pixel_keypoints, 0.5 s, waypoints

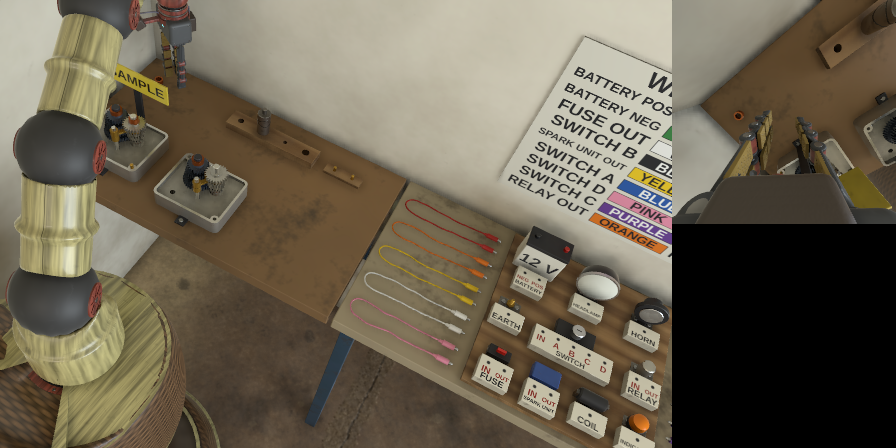R -389 -367 1477, -16 58 80, 49 75 -44, 38. Base. Camera 1169, 16 -56 -81

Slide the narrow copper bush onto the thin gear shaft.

R319204562316253556330271562 B500500500
